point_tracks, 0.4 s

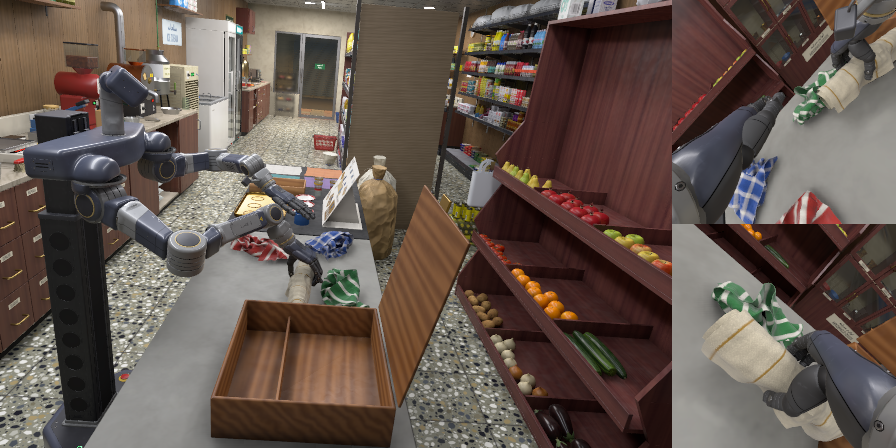R -105 173 1465, -9 94 33, 100 7 7, 53, tips 22 15 125, 19 84 126, 2 83 128, -13 80 121, -28 102 103. L -182 -5 1662, 8 96 28, -94 -2 34, 30, tips 55 -104 74, 27 -144 97, 4 -153 102, -18 -144 98, -40 -123 85. Base. Camera 745, 8 -94 -33
0: (304.3, 242.5, 1.425)
1: (290.2, 276.9, 1.462)
2: (313.3, 278.3, 1.467)
3: (0.022, 0.015, 0.125)
4: (0.019, 0.084, 0.126)
5: (0.002, 0.083, 0.128)
6: (-0.013, 0.080, 0.121)
7: (-0.028, 0.102, 0.103)
10: (280.4, 188.9, 1.629)
11: (278.1, 221.4, 1.671)
12: (290.5, 221.6, 1.654)
13: (0.055, -0.104, 0.074)
14: (0.027, -0.144, 0.097)
15: (0.004, -0.153, 0.102)
16: (-0.018, -0.144, 0.098)
17: (-0.040, -0.123, 0.085)
base: (0.000, 0.000, 0.000)

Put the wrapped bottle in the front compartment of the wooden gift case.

0: (302.3, 232.0, 1.396)
1: (290.0, 267.3, 1.434)
2: (308.7, 268.7, 1.438)
3: (0.020, 0.059, 0.110)
4: (0.020, 0.068, 0.124)
5: (0.004, 0.054, 0.120)
6: (-0.012, 0.076, 0.121)
7: (-0.028, 0.102, 0.104)
10: (280.3, 188.8, 1.629)
11: (277.9, 221.4, 1.671)
12: (290.5, 221.6, 1.654)
13: (0.056, -0.104, 0.075)
15: (0.005, -0.153, 0.102)
16: (-0.017, -0.144, 0.098)
